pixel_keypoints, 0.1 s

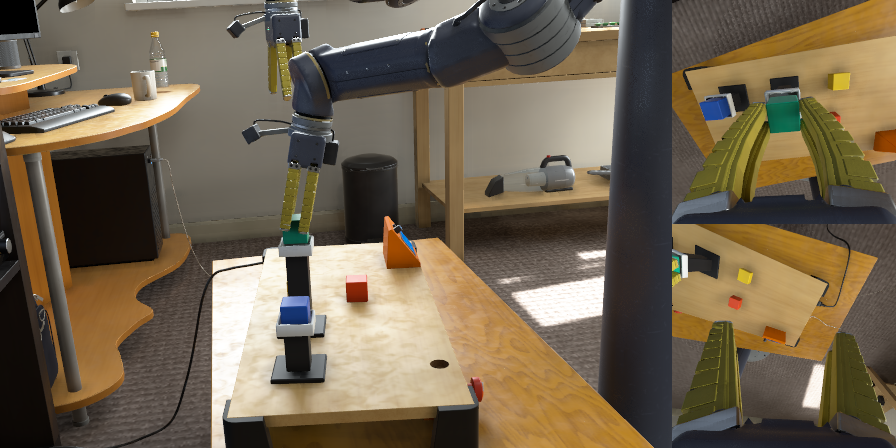R -95 -251 1387, 5 96 29, -27 -26 93, 110. L -65 -2 1160, -16 94 28, 3 -28 96, 37. Camera 594, -5 -96 -29

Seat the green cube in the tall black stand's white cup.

R446214500 L471397501461496497458509504
